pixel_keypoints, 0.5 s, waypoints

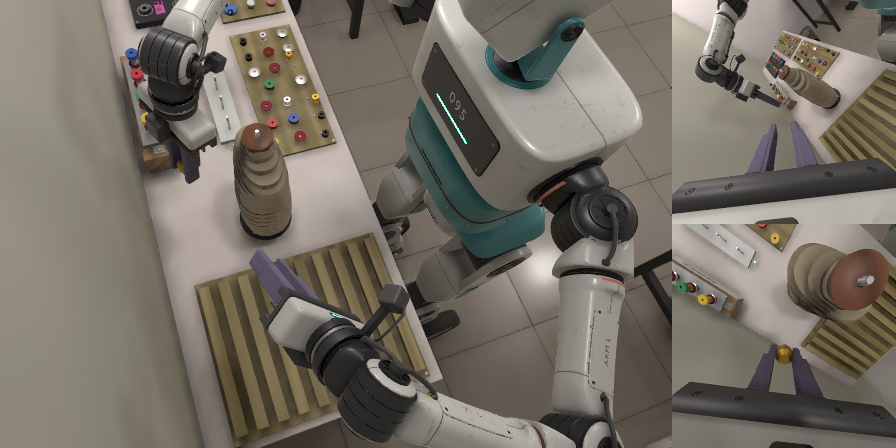R -265 -98 883, -18 46 87, 69 69 -23, 29. L -90 57 681, -50 -44 74, 65 37 66, 25. Base. Camera 1057, 8 -39 -92

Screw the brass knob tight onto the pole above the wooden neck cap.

R375280401370352411388371415 L474637499
